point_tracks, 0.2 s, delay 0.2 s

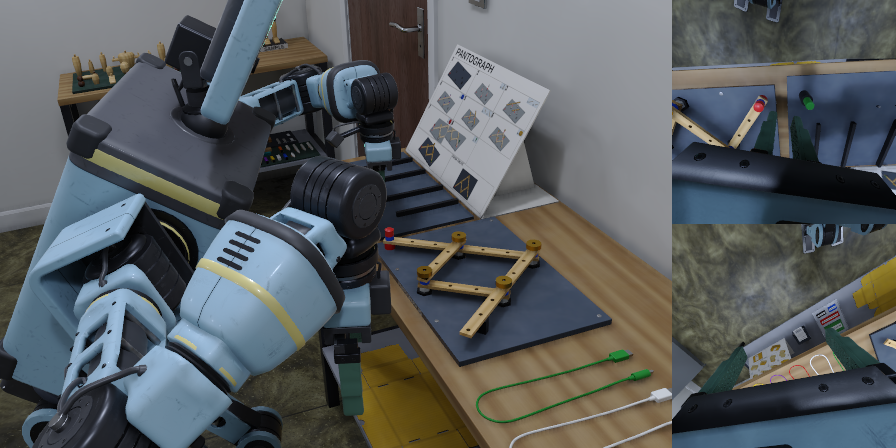R 19 156 784, 8 88 47, 3 -48 88, 110. L 88 -62 1426, 8 87 48, -3 -48 88, 21. Base. Camera 744, -8 -87 -48
0: (344.4, 272.9, 0.727)
1: (352.1, 406.0, 0.726)
2: (352.7, 328.8, 0.841)
10: (375.6, 136.7, 1.369)
11: (377.7, 187.9, 1.444)
12: (379.5, 196.8, 1.409)
base: (0.000, 0.000, 0.000)

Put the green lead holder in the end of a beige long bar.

0: (344.3, 273.0, 0.727)
1: (352.0, 406.1, 0.726)
2: (352.6, 328.9, 0.841)
10: (369.6, 133.2, 1.398)
11: (369.1, 183.2, 1.476)
12: (375.9, 192.6, 1.436)
